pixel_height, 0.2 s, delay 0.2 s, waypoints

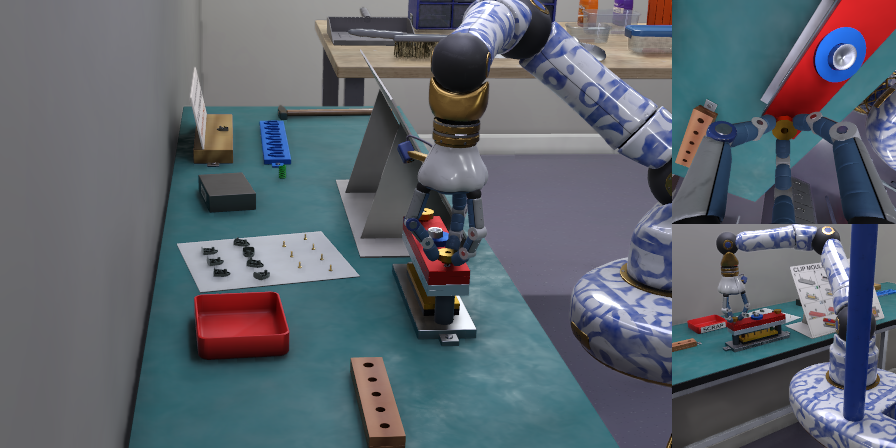R 160 506 1322, -1 100 0, 99 1 17, 23, tips 0 -19 145, 17 10 145, -17 8 146. Base. Camera 623, 1 34 94, 100 -2 0

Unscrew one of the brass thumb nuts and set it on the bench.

R447249118500403500485t500509496i486492492m516495493 B500500500
